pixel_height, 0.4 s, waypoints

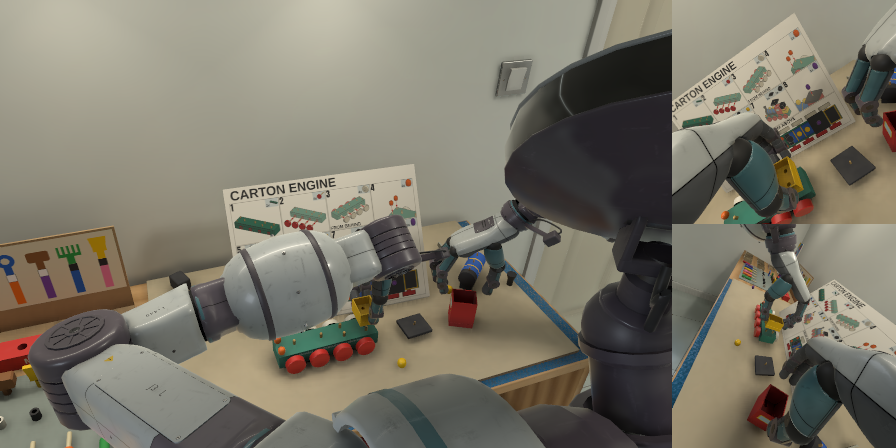R 281 718 840, 0 100 -1, -99 0 14, 67, tips 21 14 153, 33 102 155, 9 102 155. L 72 715 775, 1 100 -1, 34 -1 -94, 45, tips 22 -24 153, 34 -89 154, 9 -90 154. Base. Camera 822, 1 56 83, 100 -2 0

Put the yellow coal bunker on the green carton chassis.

R465284105500502500499t500500500i500501500m500500500 L365307098500500500485t501492499i500505499m500504499 B500500500
